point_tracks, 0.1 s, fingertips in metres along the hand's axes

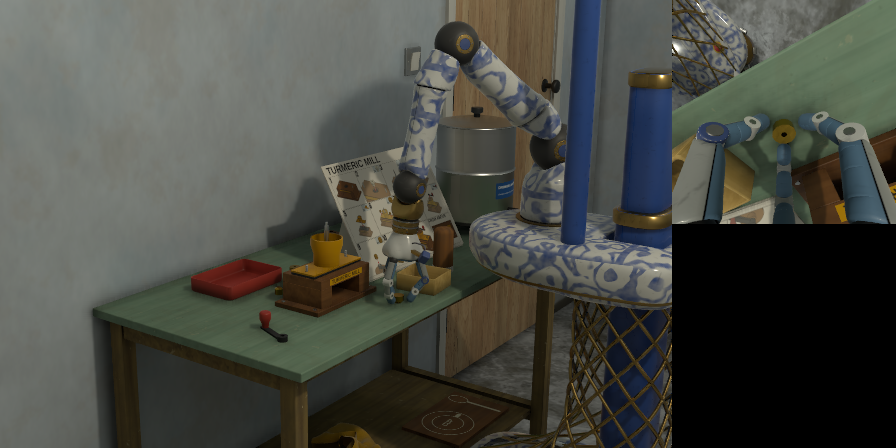R 140 161 2222, -9 97 24, -99 -10 3, 39, tips 0 -27 146, 24 14 146, -24 14 147. Base. Camera 750, 0 -97 -26
0: (402.6, 242.9, 2.194)
1: (409.9, 295.3, 2.221)
2: (384.0, 292.7, 2.223)
3 thumb: (0.000, -0.027, 0.146)
4 index: (0.024, 0.014, 0.146)
5 middle: (-0.024, 0.014, 0.147)
base: (0.000, 0.000, 0.000)

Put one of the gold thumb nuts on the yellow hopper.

0: (402.5, 243.0, 2.194)
1: (408.0, 295.2, 2.221)
2: (385.9, 293.0, 2.223)
3 thumb: (0.000, -0.023, 0.146)
4 index: (0.020, 0.012, 0.147)
5 middle: (-0.020, 0.011, 0.147)
